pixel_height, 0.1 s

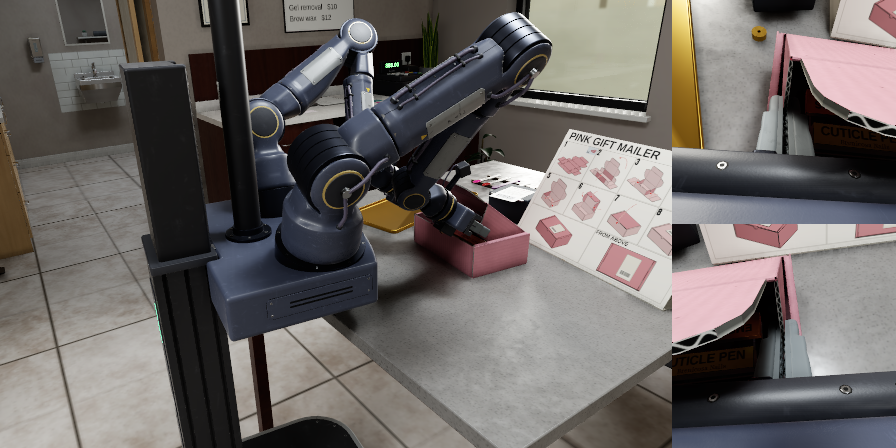R 302 439 1031, 75 57 33, 38 4 -92, 2. L 217 438 1221, 75 57 34, 44 -4 -90, 2. Base. Camera 545, -1 37 93, 100 4 0

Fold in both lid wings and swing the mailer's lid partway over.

R481229106500500500520 L427202106500500500498 B500500500
